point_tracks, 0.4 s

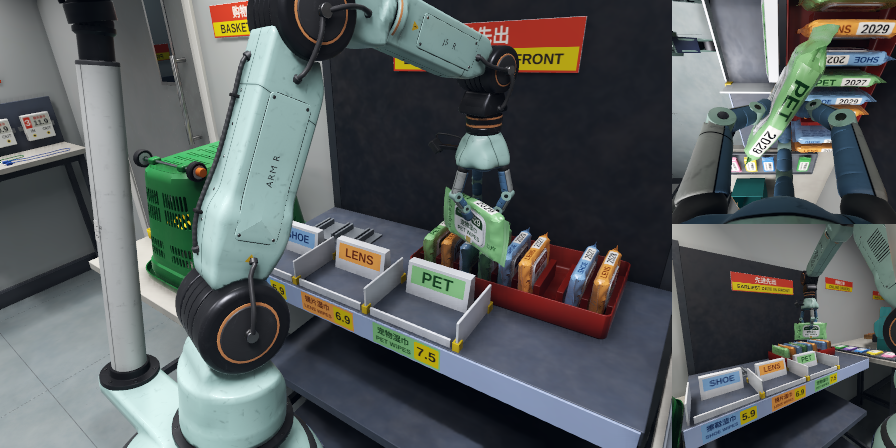R 268 -26 821, 9 90 43, 93 -23 29, 26, tips 0 -23 147, 16 11 146, -17 11 146. Base. Camera 556, -8 -90 -43
0: (481.5, 146.8, 0.770)
1: (467.8, 212.0, 0.815)
2: (488.2, 206.5, 0.828)
3: (0.000, -0.023, 0.147)
4: (0.016, 0.011, 0.146)
5: (-0.017, 0.011, 0.146)
base: (0.000, 0.000, 0.000)

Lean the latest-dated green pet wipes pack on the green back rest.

0: (442.5, 156.9, 0.775)
1: (434.5, 222.6, 0.813)
2: (447.6, 214.3, 0.840)
3: (0.000, -0.021, 0.147)
4: (0.016, 0.010, 0.146)
5: (-0.017, 0.009, 0.146)
